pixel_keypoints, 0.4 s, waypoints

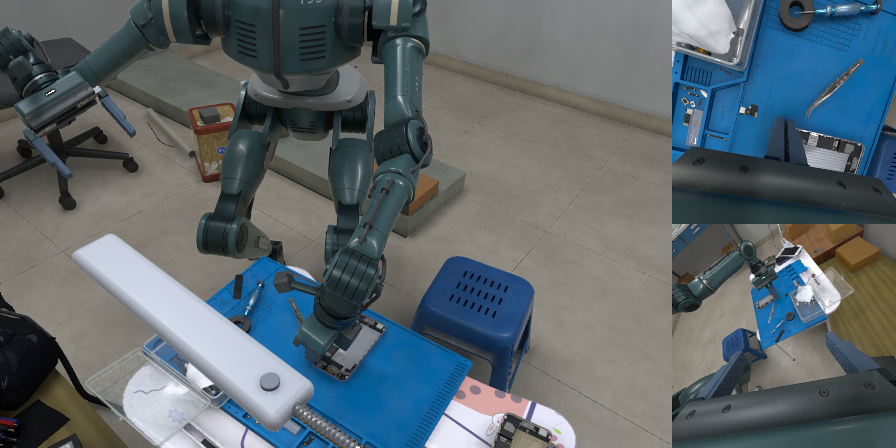R -386 -121 861, 66 75 4, -67 62 -41, 110. L -35 205 847, -27 66 71, 54 -51 67, 3. Camera 1196, 2 -79 -61

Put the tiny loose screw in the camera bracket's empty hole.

R212304500 L497625495482678498472695493
